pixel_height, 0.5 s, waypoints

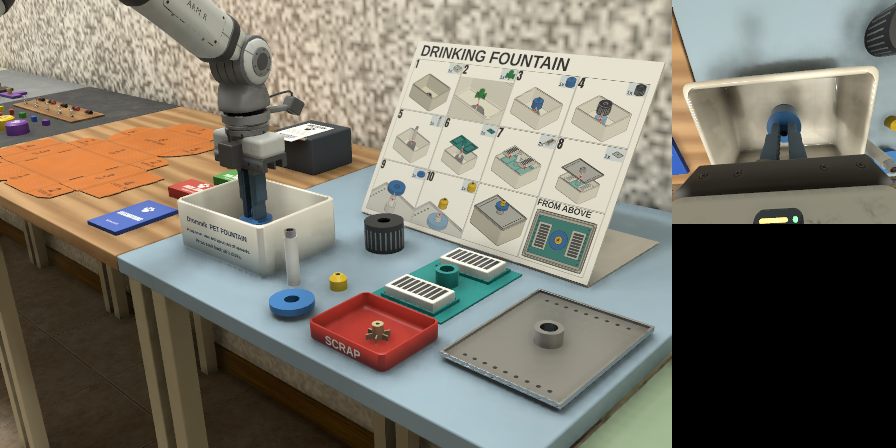R -144 384 1050, -1 100 0, 72 1 -69, 10. Camera 444, -2 37 93, 100 6 0

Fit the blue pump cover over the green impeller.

R254208060500500500517
